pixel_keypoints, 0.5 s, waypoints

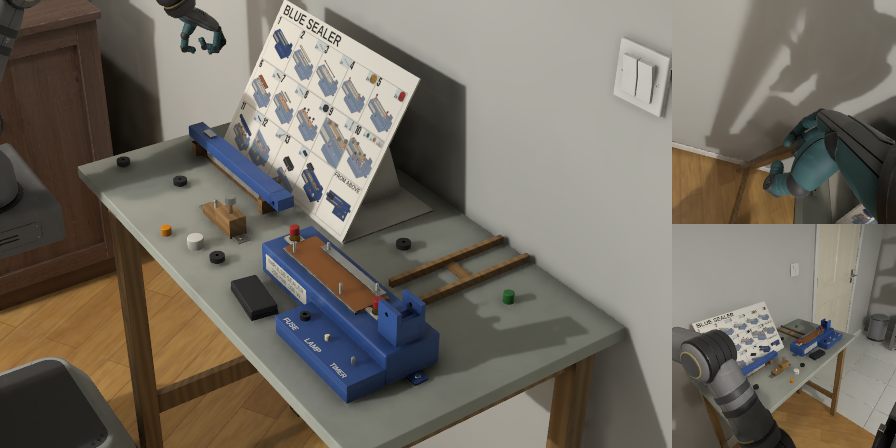R -275 -346 2249, -15 80 58, 97 1 24, 13, tips 14 21 90, 14 57 91, 5 36 62. Base. Camera 1018, 0 -84 -54

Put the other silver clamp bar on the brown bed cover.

R421222490413298495423305486t500500500i500501500m500500499 B500500500
